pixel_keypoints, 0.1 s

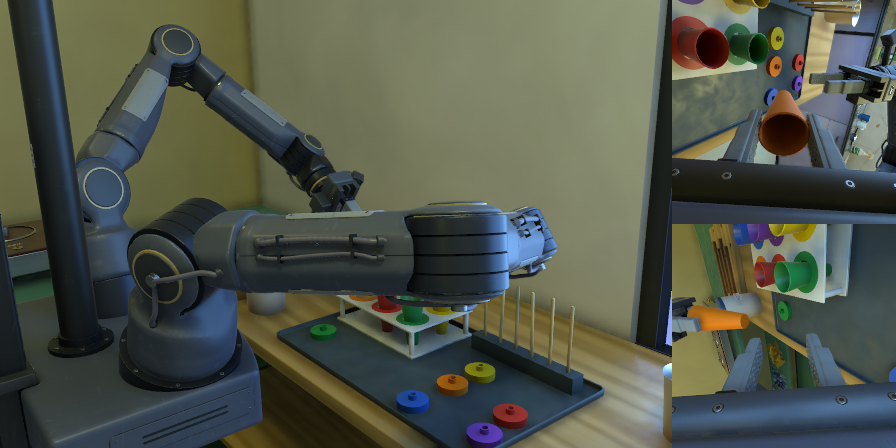R 153 99 1119, -47 36 81, 35 92 -20, 42. L 46 26 1246, 50 72 -48, 31 -67 -68, 42. Base. Camera 1380, -4 -96 -28

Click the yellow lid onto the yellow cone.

R642551508591577507610627499 L496442501531508512519532512 B500500500
